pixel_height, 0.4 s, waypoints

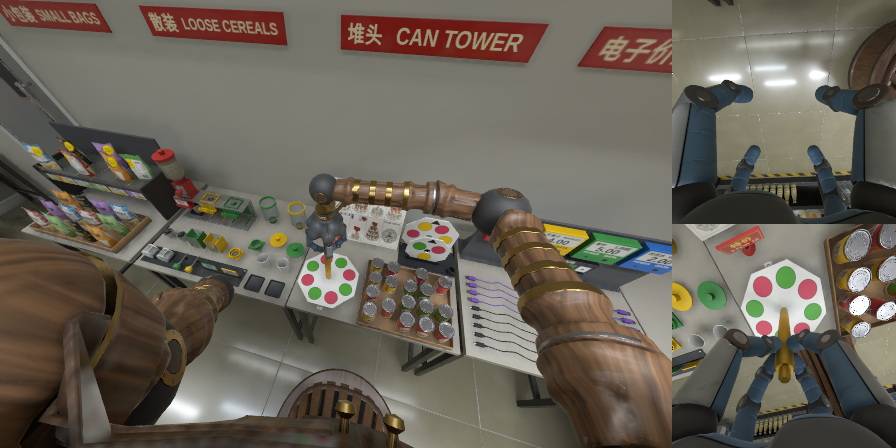R -32 683 463, 0 100 -1, 18 -1 -98, 18, tips 0 -18 176, 19 -1 177, 1 20 176, -19 0 176. L -748 906 143, 0 100 0, 89 0 45, 120, tips 0 70 179, 69 0 179, 0 -69 179, -69 0 179. Base. Camera 933, 0 76 65, 100 0 0

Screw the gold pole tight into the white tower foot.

R326247251501589499485t500522485i465501475m499467476r533499476 L121359027500500500501t500500500i500500500m500500500r500500500 B500500500
